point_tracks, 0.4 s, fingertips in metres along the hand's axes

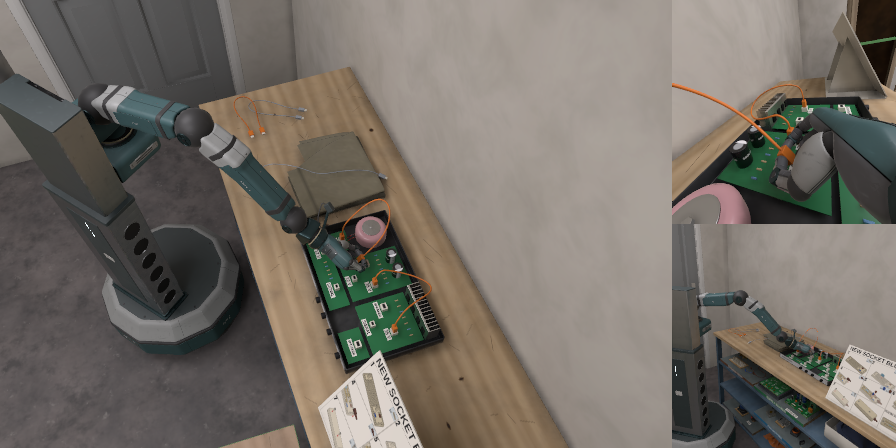R 81 101 1562, 75 17 64, 31 76 -57, 3, tips 17 34 106, 18 58 107, 7 45 63. Base. Camera 1410, 0 -55 -83
0: (332.0, 252.7, 1.485)
1: (362.0, 255.2, 1.569)
2: (364.7, 261.5, 1.556)
3 thumb: (0.017, 0.034, 0.106)
4 index: (0.018, 0.058, 0.107)
5 middle: (0.007, 0.045, 0.063)
base: (0.000, 0.000, 0.000)

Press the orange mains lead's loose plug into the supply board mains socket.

0: (346.0, 251.7, 1.496)
1: (374.8, 253.8, 1.580)
2: (377.4, 259.3, 1.569)
3 thumb: (0.018, 0.042, 0.103)
4 index: (0.020, 0.047, 0.101)
